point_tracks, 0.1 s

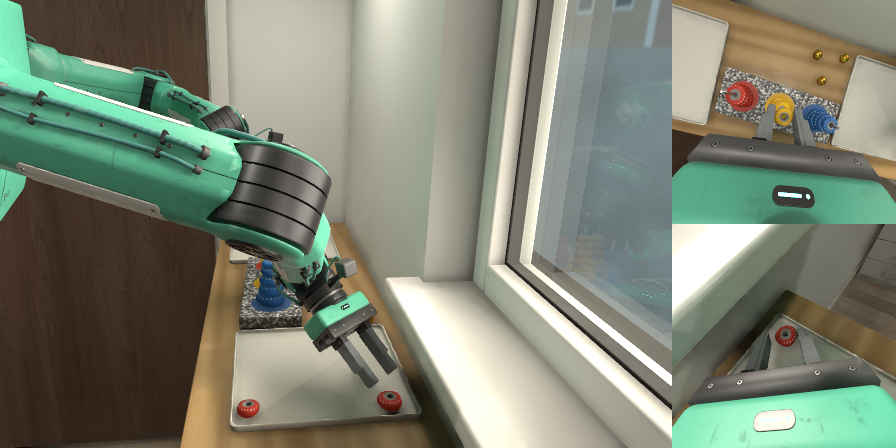R 65 223 835, 59 76 -28, -63 21 -75, 40. L -142 -12 1158, 39 84 37, 24 29 -93, 26. Base. Camera 516, 2 -95 -30
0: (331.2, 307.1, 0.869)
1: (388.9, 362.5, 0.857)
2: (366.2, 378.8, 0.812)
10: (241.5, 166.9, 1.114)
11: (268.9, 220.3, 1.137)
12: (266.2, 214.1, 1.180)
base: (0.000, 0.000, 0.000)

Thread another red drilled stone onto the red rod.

0: (337.2, 315.5, 0.866)
1: (395.1, 371.0, 0.855)
2: (372.7, 387.9, 0.810)
10: (244.5, 169.5, 1.117)
11: (271.6, 222.0, 1.144)
12: (269.3, 216.9, 1.179)
